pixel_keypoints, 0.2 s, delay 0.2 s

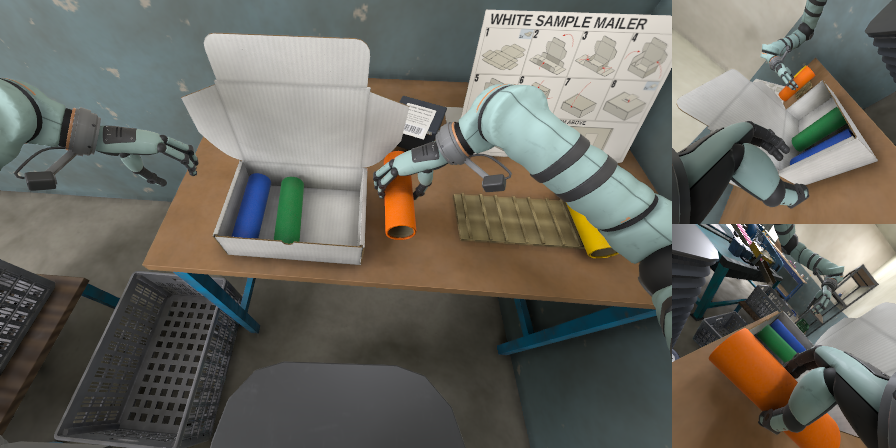R 115 -56 524, -10 52 85, -99 -12 -4, 46, tips 12 9 104, 18 67 105, 4 68 105. L -279 -85 495, 20 45 87, -93 38 1, 44, tips 13 -11 104, 18 -68 105, 3 -68 105. Base. Head 2 50. Camera 1336, 0 -53 -85

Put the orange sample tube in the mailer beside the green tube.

R521377518520451516493445513t501513499i499492499m500495499 L281348500323436500357415500t500500500i500500500m500500500 B500500500
